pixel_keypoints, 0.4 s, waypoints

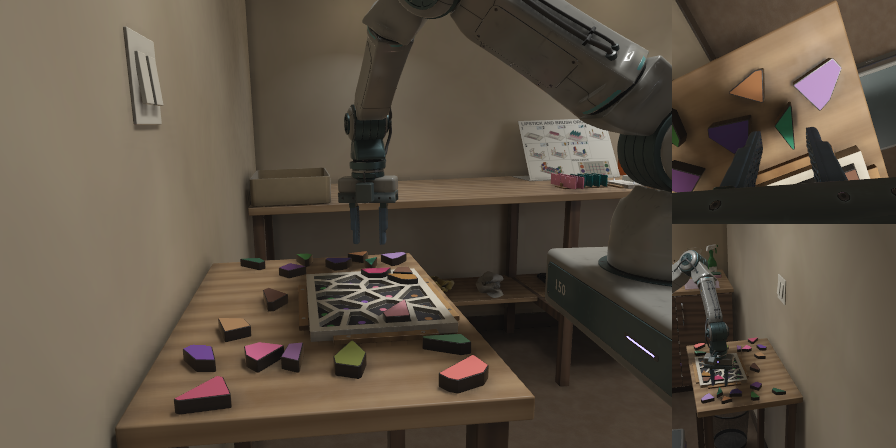R 67 27 999, 4 98 19, 97 1 -25, 42. Base. Camera 288, -3 -98 -20

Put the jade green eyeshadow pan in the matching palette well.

R531459509520547507546548510 B500500500
